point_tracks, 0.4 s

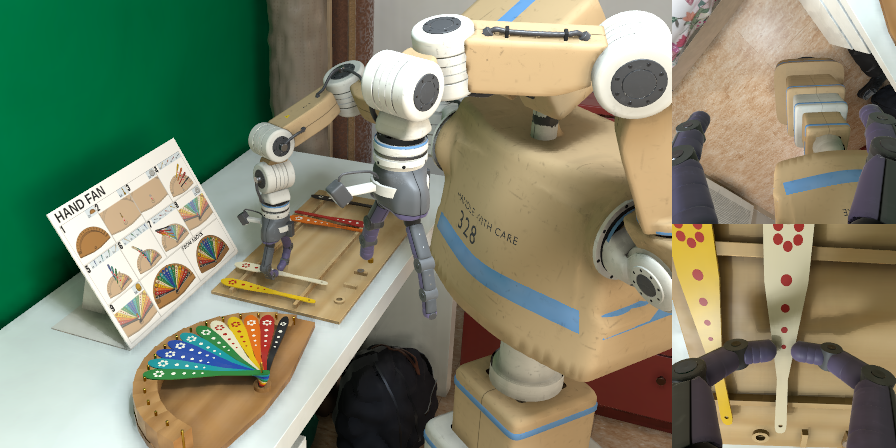R -127 109 1816, 0 89 45, 39 -42 82, 11, tips 0 -14 130, 0 13 130. L 72 62 991, 1 89 46, -44 -41 80, 126, tips 0 75 146, 0 -74 147. Base. Camera 1678, 0 -89 -46
0: (275.0, 224.2, 1.761)
1: (273.7, 276.6, 1.803)
2: (280.0, 270.0, 1.828)
3: (0.000, -0.014, 0.130)
4: (0.000, 0.013, 0.130)
10: (398.4, 183.4, 0.936)
11: (366.4, 248.8, 1.050)
12: (428.2, 305.3, 0.933)
13: (0.000, 0.075, 0.146)
14: (0.000, -0.074, 0.147)
base: (0.000, 0.000, 0.000)

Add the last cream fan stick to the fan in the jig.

0: (260.8, 222.7, 1.674)
1: (261.9, 276.4, 1.721)
2: (265.3, 271.7, 1.738)
3: (0.000, -0.012, 0.129)
4: (0.000, 0.010, 0.128)
10: (398.9, 183.5, 0.936)
11: (366.8, 248.8, 1.049)
12: (428.7, 305.4, 0.933)
